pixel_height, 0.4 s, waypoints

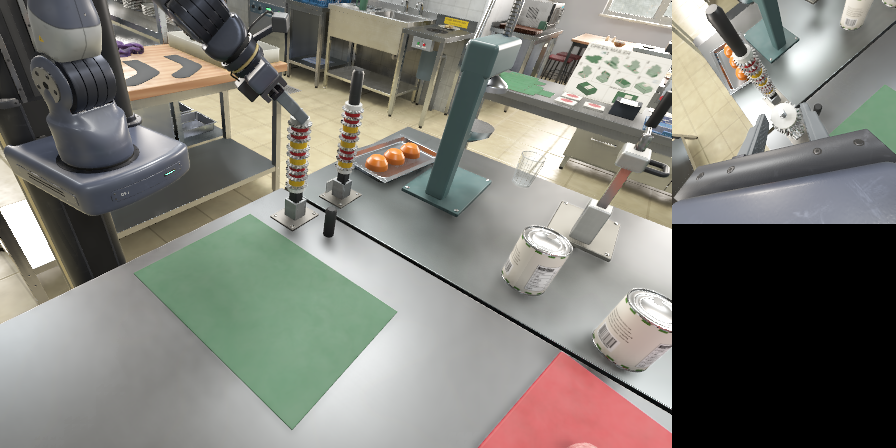R -47 259 681, 65 71 28, 40 -1 -92, 47. Base. Camera 512, 7 61 79, 99 -11 0

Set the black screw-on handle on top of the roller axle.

R277117248501497501498 B500500500
